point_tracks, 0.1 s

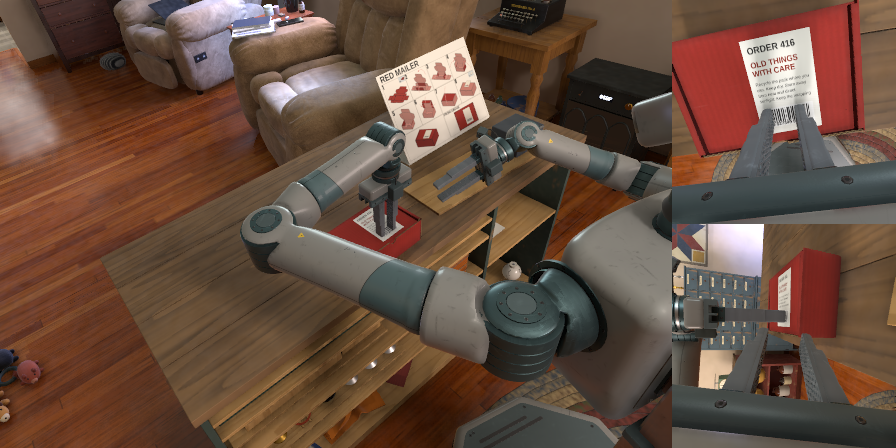R 276 -87 1161, -83 55 -2, 38 60 71, 40. L 128 9 1140, 8 73 68, 78 -47 41, 27. Base. Camera 863, -10 -74 -66
0: (478.5, 164.5, 1.163)
1: (437.9, 182.1, 1.140)
2: (442.8, 196.9, 1.183)
10: (384.5, 190.2, 1.058)
11: (391.4, 222.3, 1.149)
12: (377.9, 231.0, 1.130)
base: (0.000, 0.000, 0.000)

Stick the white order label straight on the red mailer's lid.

0: (478.5, 164.4, 1.163)
1: (437.9, 182.0, 1.140)
2: (442.8, 196.9, 1.182)
10: (376.9, 171.4, 1.032)
11: (388.3, 203.6, 1.129)
12: (367.1, 216.8, 1.099)
